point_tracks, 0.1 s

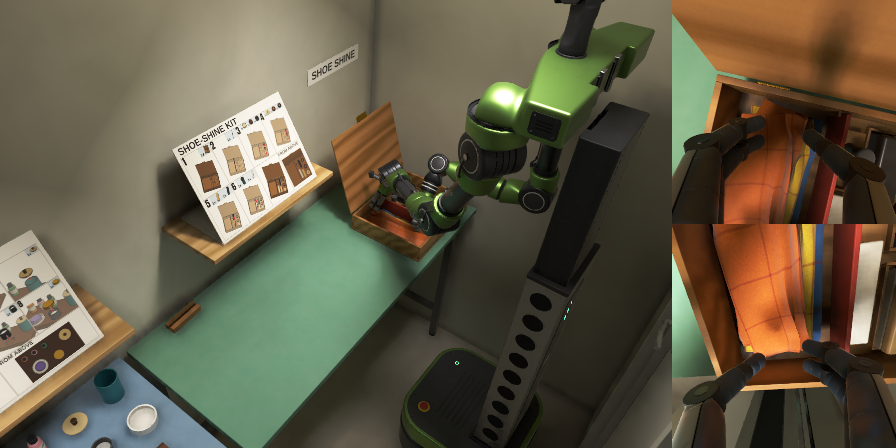R 316 2 1992, -3 78 63, 61 -49 62, 40, tips 0 -29 146, 12 28 147, -12 28 147. L 161 -77 2083, -30 63 72, 49 -54 68, 40, tips 0 29 145, 12 -28 146, -12 -28 146. Base. Camera 2240, 0 -75 -66
0: (424.7, 197.3, 1.917)
1: (416.2, 227.4, 1.974)
2: (424.5, 219.6, 2.011)
3: (0.000, -0.029, 0.146)
4: (0.012, 0.028, 0.147)
5: (-0.012, 0.028, 0.147)
10: (388.2, 181.9, 1.996)
11: (379.9, 199.0, 2.103)
12: (373.1, 207.0, 2.062)
13: (0.000, 0.029, 0.145)
14: (0.012, -0.028, 0.146)
15: (-0.012, -0.028, 0.146)
base: (0.000, 0.000, 0.000)

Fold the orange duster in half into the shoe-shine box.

0: (424.7, 197.3, 1.916)
1: (416.2, 227.4, 1.973)
2: (424.6, 219.6, 2.011)
5: (-0.012, 0.028, 0.146)
10: (387.3, 184.0, 1.999)
11: (380.2, 200.8, 2.106)
12: (373.2, 208.9, 2.068)
13: (0.000, 0.027, 0.145)
14: (0.012, -0.026, 0.146)
15: (-0.012, -0.027, 0.146)
